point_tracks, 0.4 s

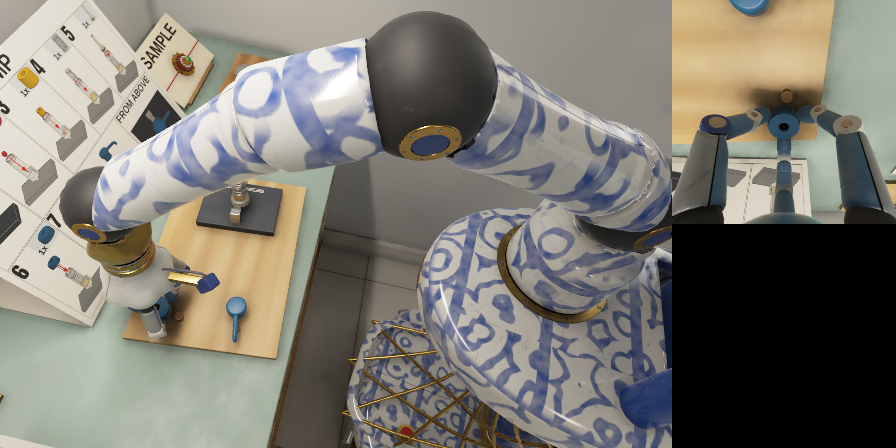R -261 121 645, -13 56 82, -61 61 -51, 35, tips 0 -26 146, 22 13 146, -22 13 146. Base. Camera 653, 12 -56 -82
0: (134.6, 267.1, 0.547)
1: (169.8, 293.8, 0.659)
2: (138.9, 320.4, 0.631)
3: (0.000, -0.026, 0.146)
4: (0.022, 0.013, 0.146)
5: (-0.022, 0.013, 0.146)
base: (0.000, 0.000, 0.000)

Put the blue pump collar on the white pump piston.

0: (133.7, 265.5, 0.544)
1: (164.8, 296.4, 0.652)
2: (143.0, 315.2, 0.632)
3: (0.000, -0.016, 0.142)
4: (0.009, 0.005, 0.141)
5: (-0.009, 0.005, 0.141)
